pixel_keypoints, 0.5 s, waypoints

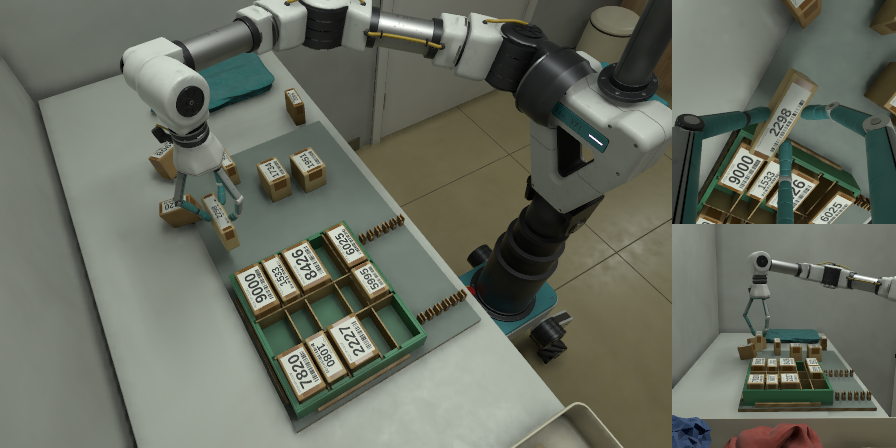R -230 -25 896, 1 57 82, 86 -43 29, 37, tips 0 -23 201, 22 14 200, -21 14 200. Base. Camera 875, -1 -57 -82

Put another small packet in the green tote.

R473430457471503460491488454t500521493i489485495m511485495 B500500500
